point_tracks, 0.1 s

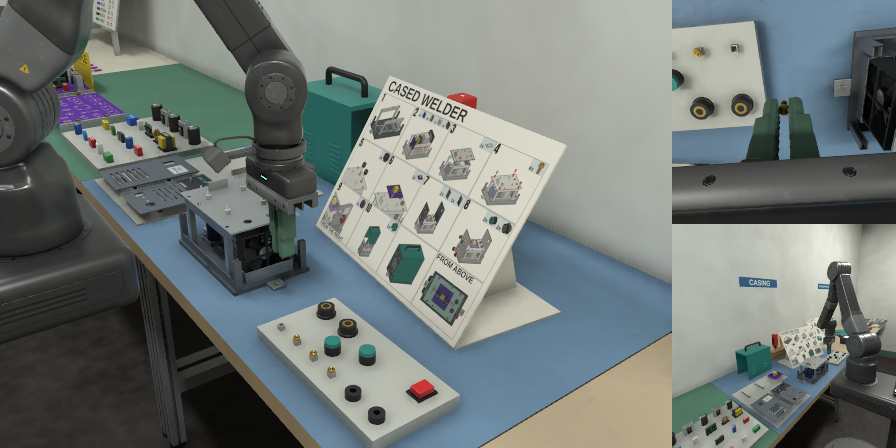R -73 30 909, 0 90 44, -57 -36 74, 8. Base. Camera 1339, 0 -90 -44
0: (278.9, 162.9, 0.856)
1: (287.6, 248.2, 0.898)
2: (277.4, 240.6, 0.919)
base: (0.000, 0.000, 0.000)

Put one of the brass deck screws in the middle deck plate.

0: (280.6, 141.9, 0.896)
1: (287.5, 223.4, 0.942)
2: (280.3, 218.4, 0.957)
